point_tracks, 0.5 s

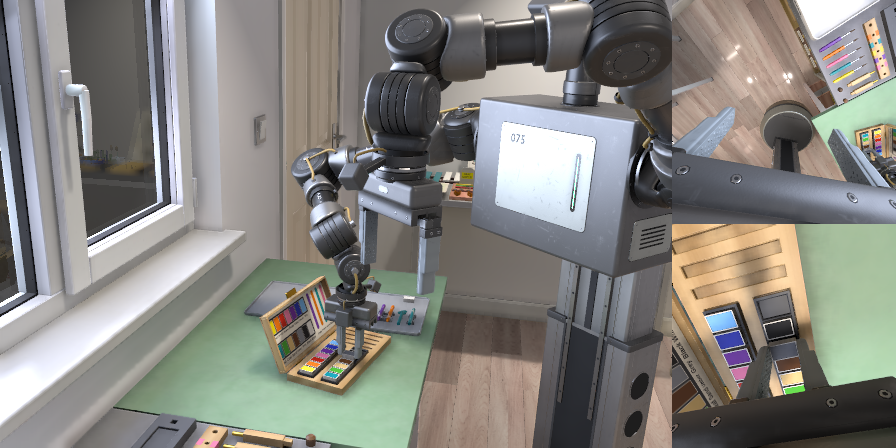R 32 286 1506, -2 96 29, 89 14 -43, 30. L 76 56 848, -2 96 29, -53 -25 81, 110. Base. Camera 756, 2 -96 -29
0: (350.1, 300.5, 1.471)
1: (339.0, 346.9, 1.517)
2: (359.0, 351.9, 1.495)
10: (398.9, 175.3, 0.813)
11: (365.7, 252.5, 0.901)
12: (427.4, 284.0, 0.796)
base: (0.000, 0.000, 0.000)

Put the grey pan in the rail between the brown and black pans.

0: (350.1, 303.9, 1.474)
1: (339.5, 350.3, 1.518)
2: (358.3, 355.0, 1.498)
10: (398.9, 175.3, 0.813)
11: (365.7, 252.4, 0.901)
12: (427.3, 284.0, 0.796)
